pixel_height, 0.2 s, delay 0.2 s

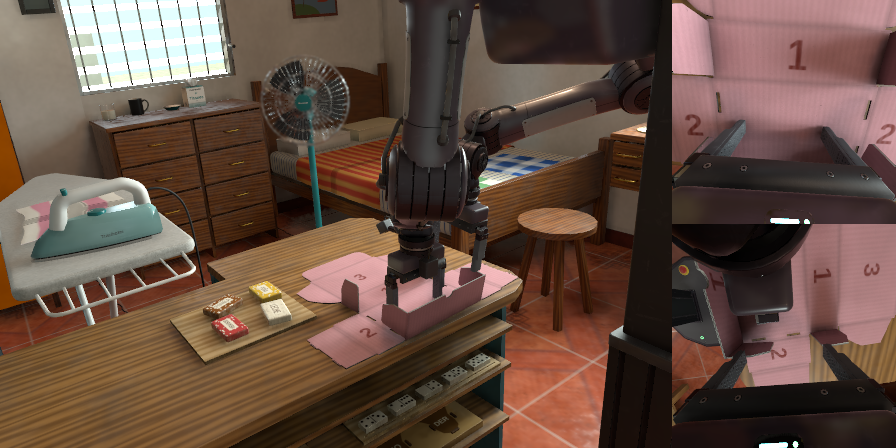R 209 470 1032, -11 99 7, -57 -12 81, 110. L 116 538 956, -3 100 4, 82 0 57, 109. Base. Camera 553, -3 35 94, 100 9 0

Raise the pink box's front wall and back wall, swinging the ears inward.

R449254075502501501501 L416309003498500501501 B500500500
